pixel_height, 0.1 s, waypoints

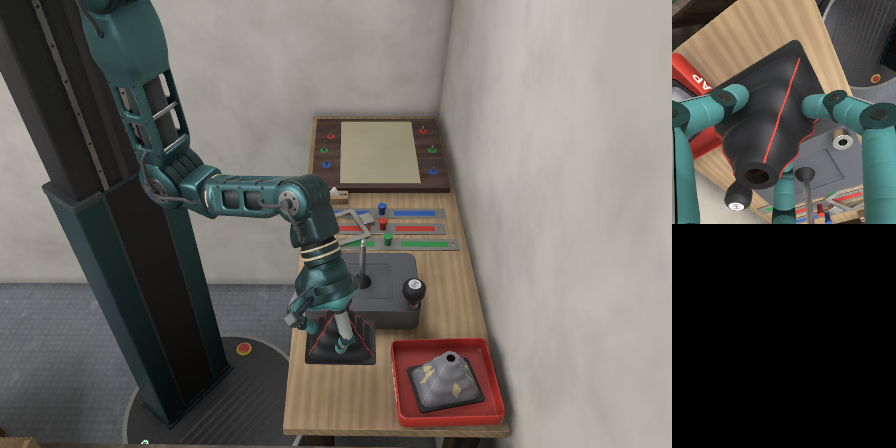R -22 740 557, 0 100 -1, -48 1 88, 56, tips 0 -41 152, 22 13 149, -36 21 152. Base. Camera 883, -1 67 74, 100 1 0

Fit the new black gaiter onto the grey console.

R333297181501500500486t500513497i499499499m516491496 B500500500
